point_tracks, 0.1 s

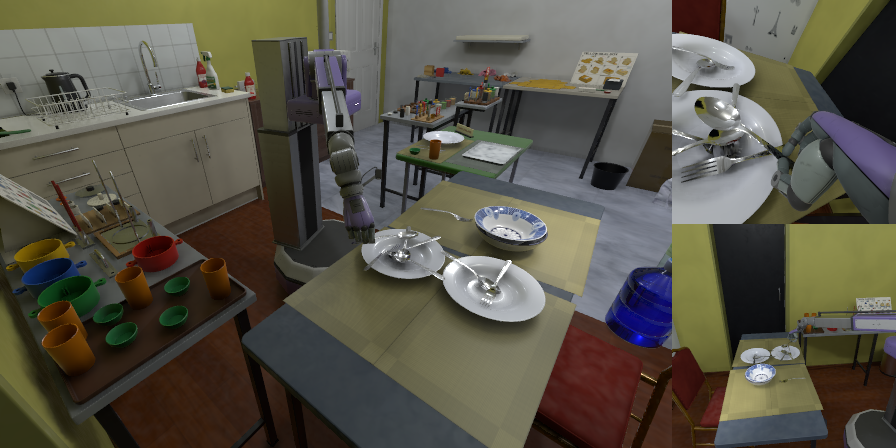R 92 49 928, 19 79 59, 15 57 -81, 0, tips 18 37 104, 19 56 103, 7 34 79, -8 29 71, -18 31 64. Base. Camera 609, -3 -85 -53
0: (361.8, 205.4, 0.857)
1: (367.1, 238.4, 0.936)
2: (368.7, 242.7, 0.919)
3: (0.018, 0.037, 0.104)
4: (0.019, 0.056, 0.103)
5: (0.007, 0.034, 0.079)
6: (-0.008, 0.029, 0.071)
7: (-0.018, 0.031, 0.064)
base: (0.000, 0.000, 0.000)

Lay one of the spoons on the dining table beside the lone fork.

0: (361.8, 204.2, 0.858)
1: (367.1, 237.3, 0.936)
2: (368.8, 241.6, 0.920)
3: (0.018, 0.040, 0.102)
4: (0.020, 0.051, 0.100)
6: (-0.009, 0.029, 0.071)
7: (-0.017, 0.031, 0.065)
base: (0.005, -0.015, 0.000)
